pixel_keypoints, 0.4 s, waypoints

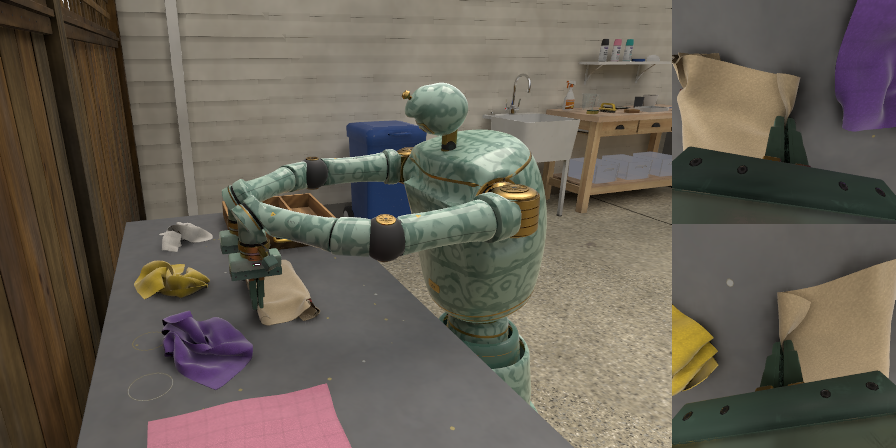R -236 132 1237, 0 95 33, 95 -11 30, 2. L -180 181 1089, 0 94 34, -95 10 -30, 2. Base. Camera 563, 0 -94 -33

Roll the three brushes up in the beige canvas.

R406510500401576498416572502 L418544500412618498430613502 B500500500
